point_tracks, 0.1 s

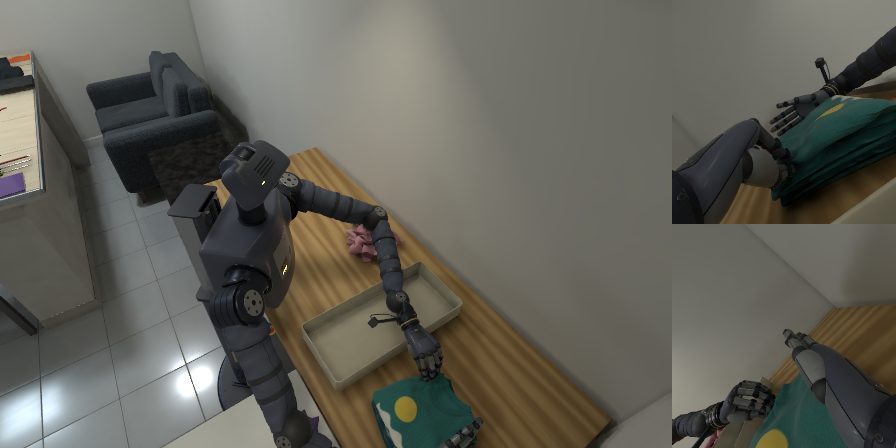R 261 487 926, -2 -72 69, 100 -6 -4, 28, tips 56 104 75, 27 144 97, 5 150 107, -18 145 97, -40 123 85. L 258 432 1036, 26 96 11, -30 -3 95, 0, tips 15 -36 125, 21 -50 126, 6 -51 127, -13 -47 122, -27 -49 109. Base. Camera 1896, 0 -72 -69
0: (448.1, 470.2, 0.843)
1: (427.7, 414.4, 0.927)
2: (446.7, 413.6, 0.925)
3: (0.056, 0.104, 0.075)
4: (0.027, 0.144, 0.097)
5: (0.005, 0.150, 0.107)
6: (-0.018, 0.145, 0.097)
7: (-0.040, 0.123, 0.085)
10: (415.6, 335.6, 1.023)
11: (423.5, 373.1, 1.045)
12: (427.3, 376.1, 1.026)
13: (0.015, -0.036, 0.125)
14: (0.021, -0.050, 0.126)
15: (0.006, -0.051, 0.127)
16: (-0.013, -0.047, 0.122)
17: (-0.027, -0.049, 0.109)
base: (0.000, 0.000, 0.000)

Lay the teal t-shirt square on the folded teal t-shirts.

0: (448.1, 470.2, 0.843)
1: (427.7, 414.4, 0.927)
2: (446.8, 413.6, 0.925)
3: (0.056, 0.103, 0.075)
4: (0.027, 0.143, 0.097)
5: (0.005, 0.153, 0.102)
10: (417.3, 335.0, 1.024)
11: (425.1, 372.5, 1.047)
12: (428.9, 375.5, 1.028)
13: (0.020, -0.079, 0.103)
14: (0.019, -0.027, 0.114)
15: (0.005, -0.037, 0.119)
16: (-0.013, -0.048, 0.122)
base: (0.000, 0.000, 0.001)
